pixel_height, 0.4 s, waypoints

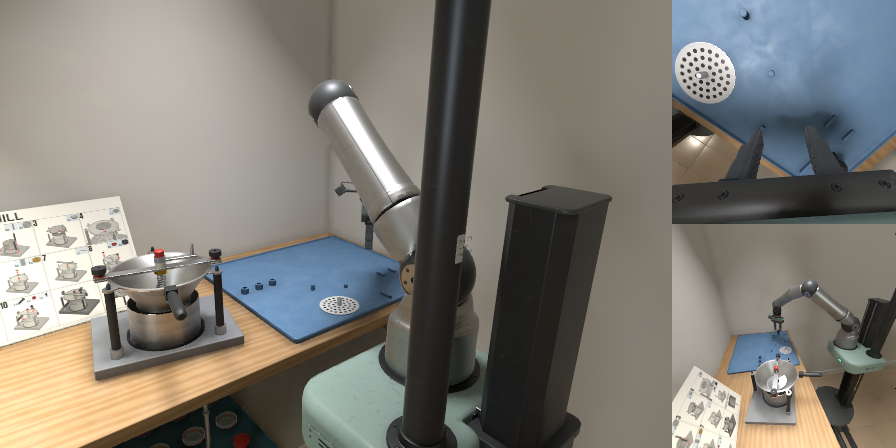R 103 422 1213, -1 100 0, 10 1 100, 46. Base. Camera 567, 1 29 96, 100 -2 0

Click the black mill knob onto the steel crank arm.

R408249093501513500500 B500500500
